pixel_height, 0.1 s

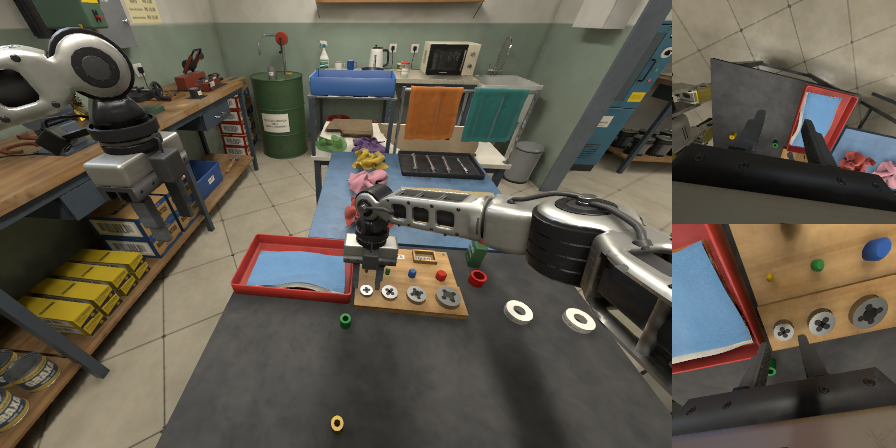R 72 483 376, -1 99 -15, 99 0 -10, 39. L -253 246 311, 1 100 0, 10 0 99, 50. Base. Head 0 39. Camera 544, 0 63 78, 100 0 0

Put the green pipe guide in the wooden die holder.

R362286067507500499500 L173220298 B500500500 E500500
